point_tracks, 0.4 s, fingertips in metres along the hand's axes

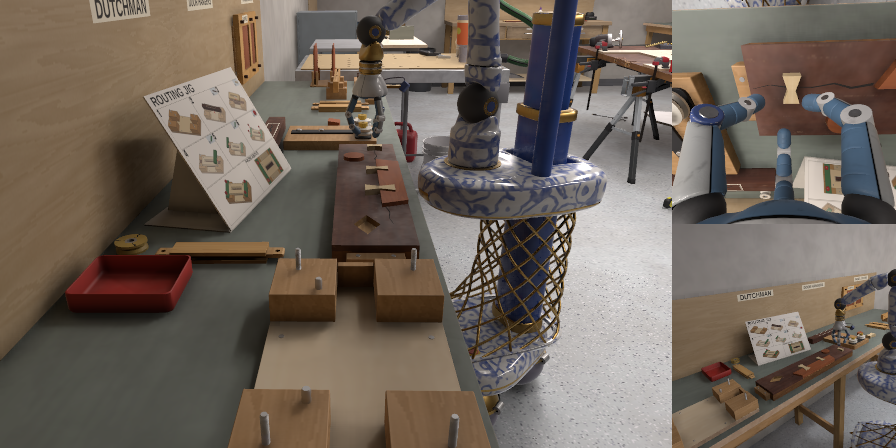R 90 -254 1463, 1 91 41, -54 34 -76, 47, tips 0 -32 147, 27 16 146, -27 16 147. Base. Camera 444, -1 -92 -40
0: (369.2, 83.4, 1.414)
1: (374.5, 126.1, 1.489)
2: (362.0, 131.4, 1.437)
3 thumb: (0.000, -0.032, 0.147)
4 index: (0.027, 0.016, 0.146)
5 middle: (-0.027, 0.016, 0.147)
base: (0.000, 0.000, 0.000)

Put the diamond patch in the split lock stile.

0: (359.9, 65.2, 1.489)
1: (367.7, 106.5, 1.566)
2: (350.8, 111.4, 1.509)
3 thumb: (0.000, -0.039, 0.147)
4 index: (0.034, 0.019, 0.146)
5 middle: (-0.033, 0.019, 0.147)
